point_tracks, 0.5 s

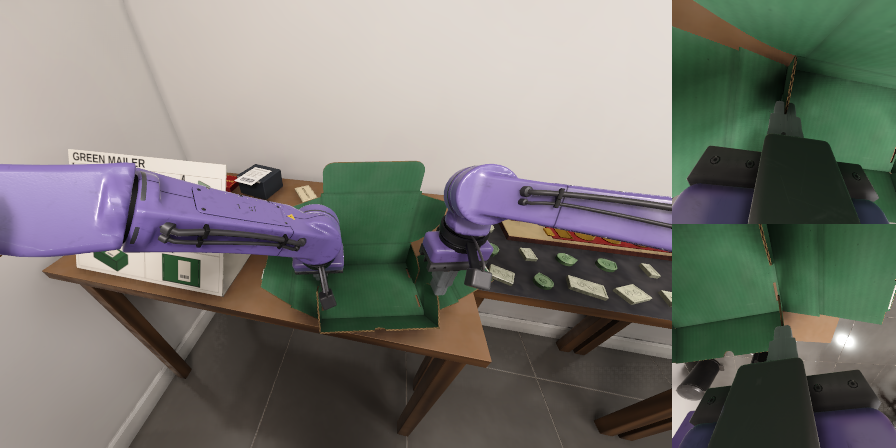R 198 119 472, 0 77 64, 100 -3 5, 0. L -35 113 566, -1 47 88, 100 -3 3, 2. Base. Camera 495, 0 -78 -63
0: (457.6, 239.5, 0.395)
1: (432.5, 284.9, 0.471)
2: (442.7, 284.5, 0.472)
10: (317.2, 253.5, 0.459)
11: (324.6, 271.9, 0.566)
12: (315.1, 272.2, 0.565)
base: (0.000, 0.000, 0.000)

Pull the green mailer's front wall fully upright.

0: (440.8, 227.6, 0.452)
1: (421.2, 270.2, 0.527)
2: (430.3, 269.8, 0.528)
10: (317.4, 253.8, 0.464)
11: (324.5, 272.6, 0.569)
12: (315.9, 272.9, 0.569)
